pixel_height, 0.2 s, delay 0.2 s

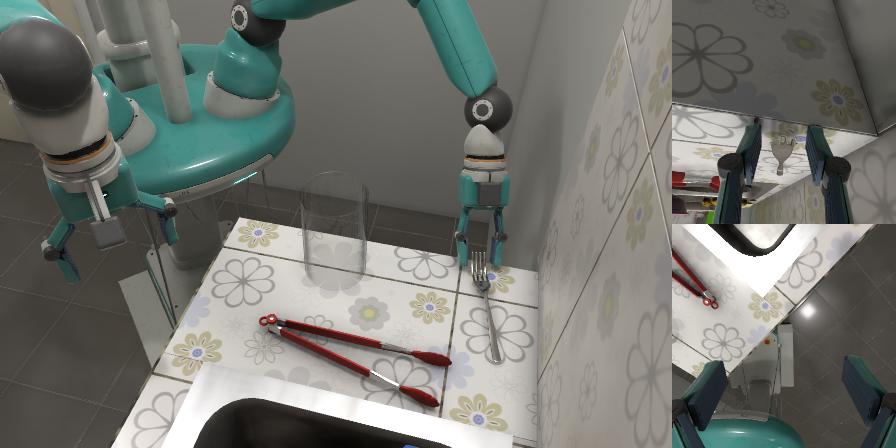R -241 458 412, 0 100 0, -86 0 -50, 96. L 226 675 604, -1 85 -52, 100 0 -2, 40. Camera 694, -1 70 71, 100 1 0

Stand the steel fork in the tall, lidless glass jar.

R123255237500500500500 L478254020500500500460
